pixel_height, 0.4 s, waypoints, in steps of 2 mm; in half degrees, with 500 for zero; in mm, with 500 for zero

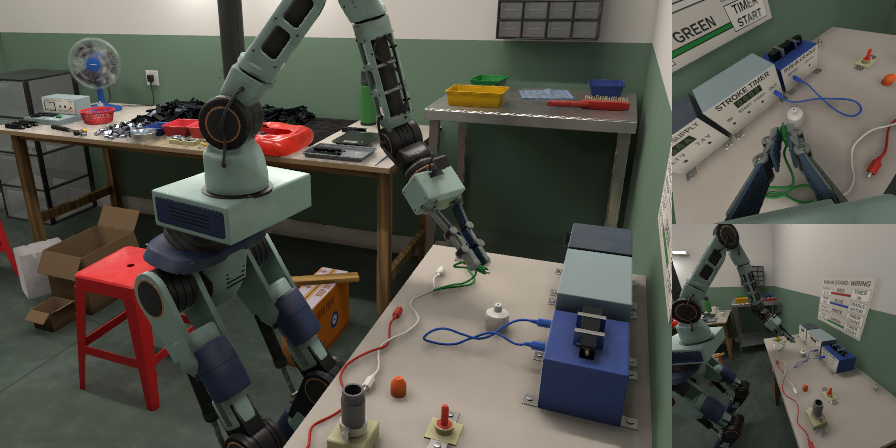R 246 477 1041, 44 66 -61, -82 1 -57, 12. Camera 1359, -1 36 93, 100 2 0

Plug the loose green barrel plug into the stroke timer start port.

R503261434500465500488
